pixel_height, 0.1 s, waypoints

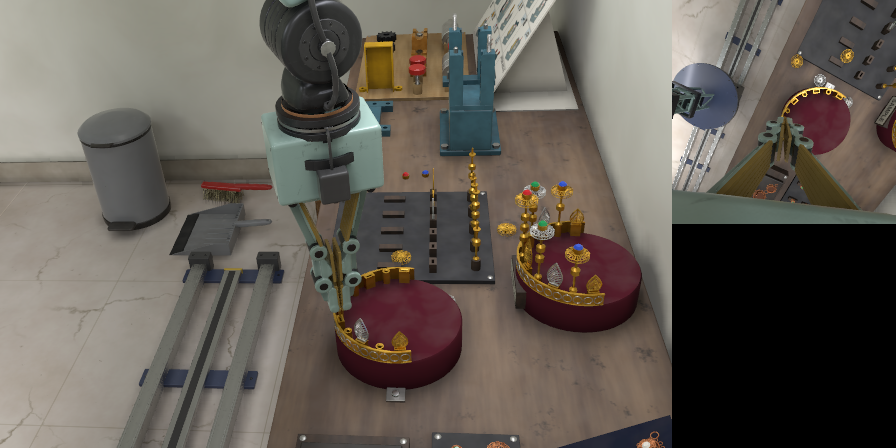R -48 617 743, 0 100 0, 97 0 22, 0. Camera 730, -5 57 82, 100 8 0

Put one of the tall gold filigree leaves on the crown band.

R337297101501500500499
